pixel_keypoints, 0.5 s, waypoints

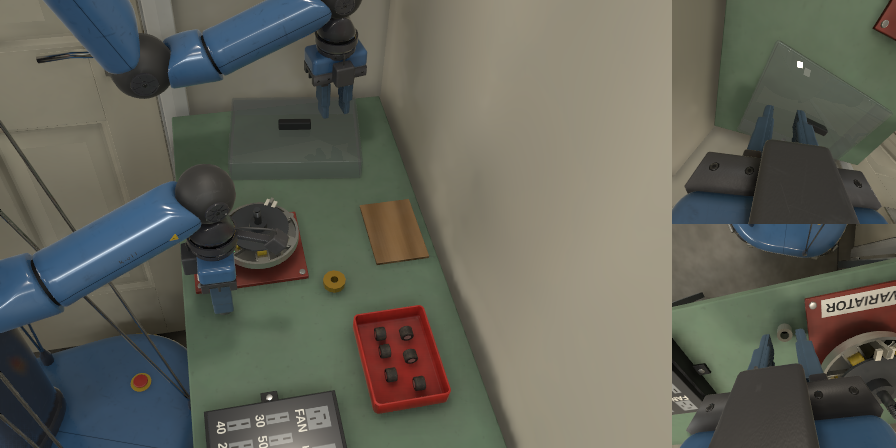R -171 106 1037, -3 64 76, -18 -76 63, 32. L -4 -208 1219, -3 64 76, -93 26 -26, 28. Base. Camera 908, 3 -64 -76

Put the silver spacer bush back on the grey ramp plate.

R379543518 L499239500 B500500500
